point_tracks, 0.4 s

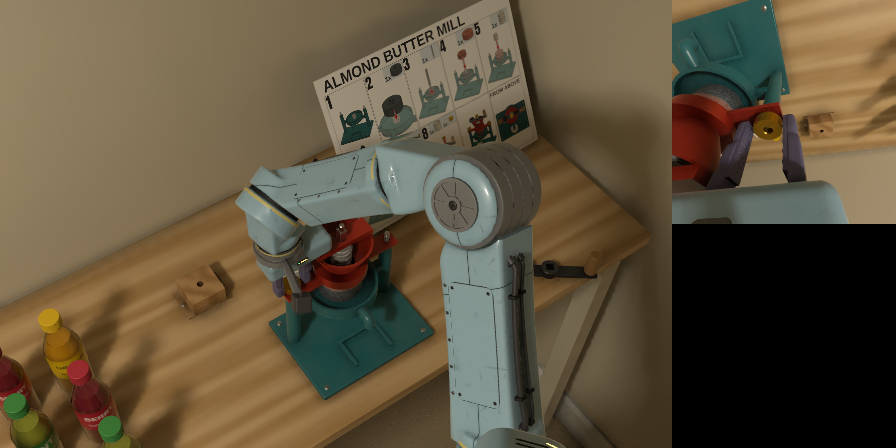R -80 92 1317, 0 62 78, -82 45 -35, 35. Base. Camera 2062, 1 -62 -79
0: (276.5, 235.9, 1.223)
1: (296.3, 277.1, 1.326)
2: (265.0, 294.6, 1.307)
base: (0.000, 0.000, 0.000)

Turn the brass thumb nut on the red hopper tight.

0: (285.0, 240.7, 1.218)
1: (290.7, 274.5, 1.330)
2: (287.0, 305.4, 1.296)
